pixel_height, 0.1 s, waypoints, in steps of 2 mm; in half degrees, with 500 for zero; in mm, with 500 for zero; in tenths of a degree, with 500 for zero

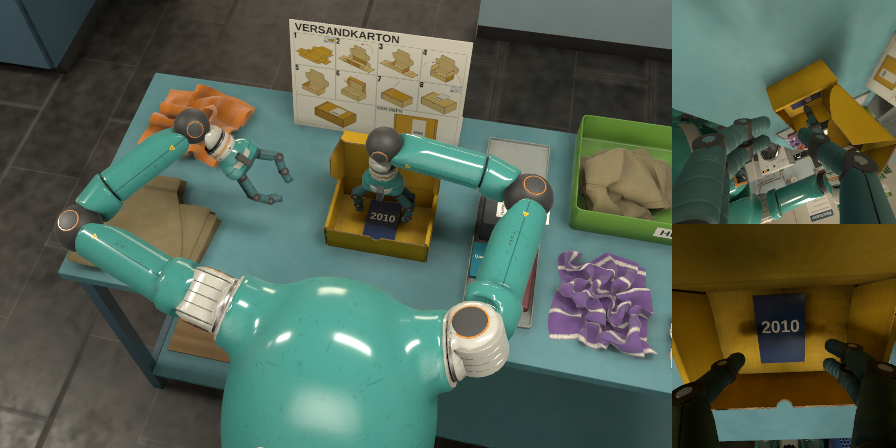R 38 1409 934, 0 100 0, 98 0 -22, 87, tips 0 -52 145, 12 52 147, -12 51 146. L -185 1319 942, 69 71 -16, 54 -35 76, 29, tips 0 24 145, 12 -23 146, -12 -23 146. Base. Camera 2287, -4 84 54, 100 5 0

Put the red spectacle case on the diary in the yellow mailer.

R409216460500501500499t500500500i500499500m500500500 L279186484500499500499t500500500i500501500m500501500 B500500500
